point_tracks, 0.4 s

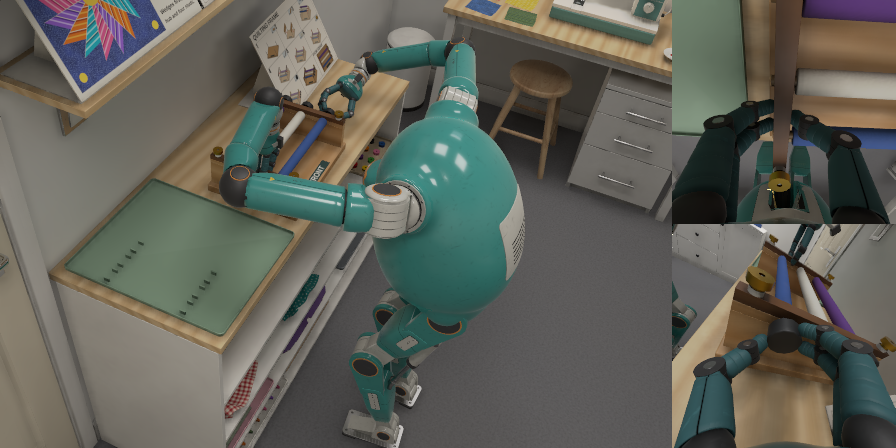R -18 -343 2205, -54 74 -41, -75 -64 -16, 31, tips 0 -25 145, 12 23 146, -12 23 146. L -187 -141 1956, -8 71 70, 38 -63 68, 12, tips 0 13 145, 12 -16 146, -12 -16 146. Base. Camera 1403, 8 -71 -70
0: (350.1, 85.6, 2.254)
1: (335.5, 116.9, 2.209)
2: (323.0, 105.8, 2.201)
3: (0.000, -0.025, 0.145)
4: (0.012, 0.023, 0.146)
5: (-0.012, 0.023, 0.146)
10: (266.9, 136.3, 1.872)
11: (268.9, 167.9, 1.967)
12: (263.7, 174.6, 1.945)
13: (0.000, 0.013, 0.145)
14: (0.012, -0.016, 0.146)
15: (-0.012, -0.016, 0.146)
base: (0.000, 0.000, 0.000)

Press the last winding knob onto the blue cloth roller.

0: (349.6, 86.0, 2.251)
1: (333.0, 115.7, 2.206)
2: (324.3, 108.0, 2.200)
3: (0.000, -0.007, 0.139)
4: (0.012, 0.009, 0.142)
5: (-0.012, 0.009, 0.142)
10: (266.8, 135.9, 1.871)
11: (267.9, 168.8, 1.962)
12: (264.7, 173.1, 1.948)
13: (0.000, -0.010, 0.133)
14: (0.012, 0.004, 0.138)
15: (-0.012, 0.004, 0.138)
